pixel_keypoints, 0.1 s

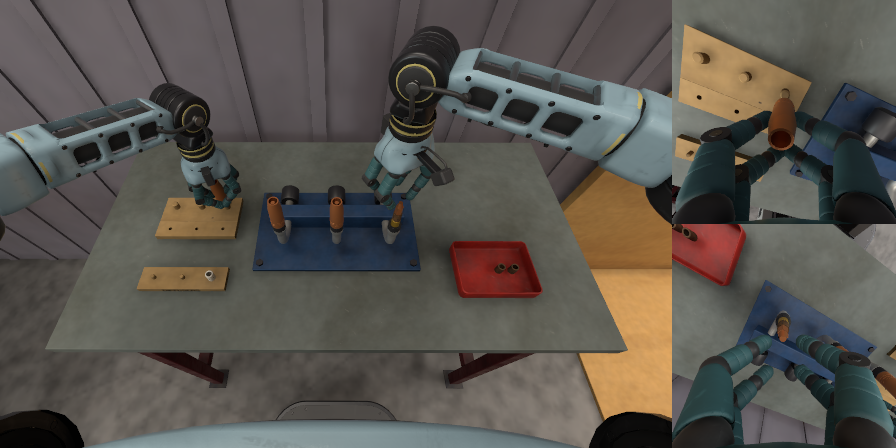R 101 -57 551, 0 55 84, -87 41 -27, 23, tips 19 -20 131, 19 20 131, -19 19 131, -19 -20 131. L -248 -57 691, -1 55 83, 92 -32 22, 16, tips 19 15 129, 19 -17 131, -19 -4 128, -19 6 128. Base. Head 0 57. Camera 635, 0 -55 -84

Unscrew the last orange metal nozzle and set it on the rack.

R567386541563455532547467536t500504500i500496500m500496500r500504500 L370403532391459525381463530t500472484i500544468m500535470r500466471 B500500500
